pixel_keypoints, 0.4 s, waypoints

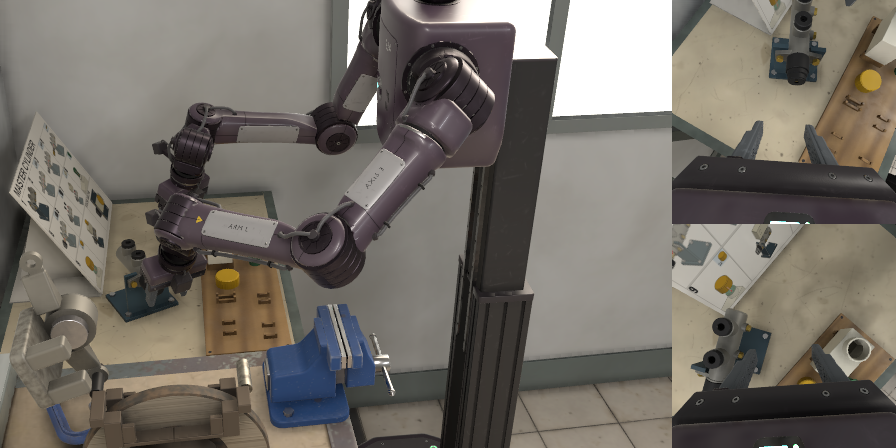R -346 -4 1874, -30 72 63, 56 -40 72, 74. L -323 134 1669, -28 57 77, 82 -26 50, 56. Base. Camera 1880, 2 -87 -49

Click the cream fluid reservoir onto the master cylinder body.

R370432509346498522386482508 L340552500 B500500500
